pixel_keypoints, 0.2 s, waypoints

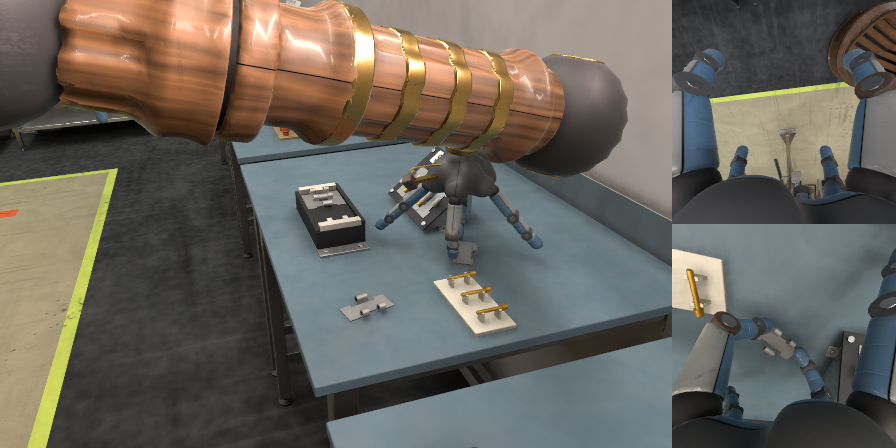R 228 31 1001, 4 89 46, 31 -44 84, 50, tips 0 -35 179, 146 0 158, 0 35 179, -143 0 160. L -548 -242 1092, 4 89 46, 80 25 -55, 195, tips 0 110 179, 110 0 179, 0 -110 179, -110 0 179. Base. Camera 521, -4 -89 -46

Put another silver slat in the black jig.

R622441503615538508619516499t500505500i500500500m500494500r497500498 L221235500 B500500500
